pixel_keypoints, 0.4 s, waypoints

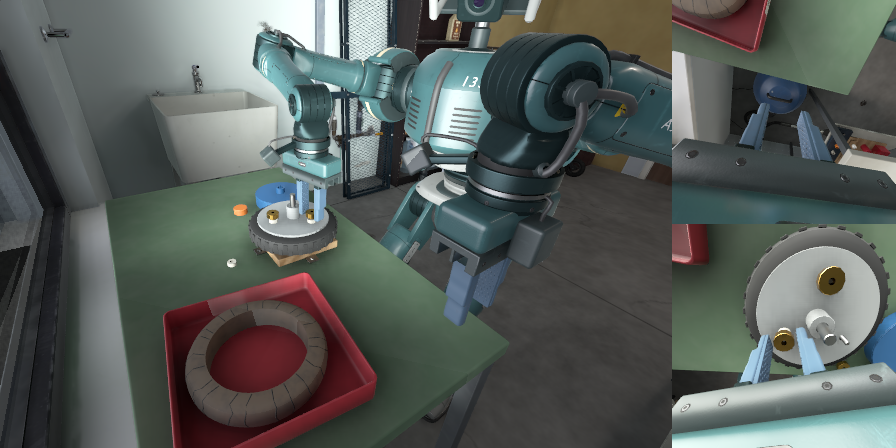R -50 -26 669, -3 85 52, -77 -36 53, 31. L 139 80 340, -2 86 52, 82 -28 50, 36. Base. Camera 412, 3 -86 -52

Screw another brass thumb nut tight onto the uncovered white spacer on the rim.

R474394500487477528462481472 L666457500 B500500500
